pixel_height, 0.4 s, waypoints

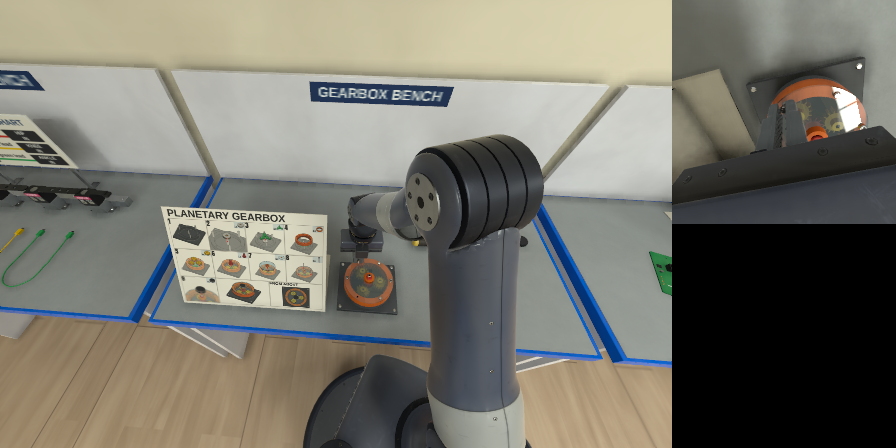R 68 668 380, 0 100 0, 100 0 -1, 8. Base. Camera 751, 0 80 61, 100 0 0

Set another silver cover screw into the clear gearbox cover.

R358258078500500500492 B500500500
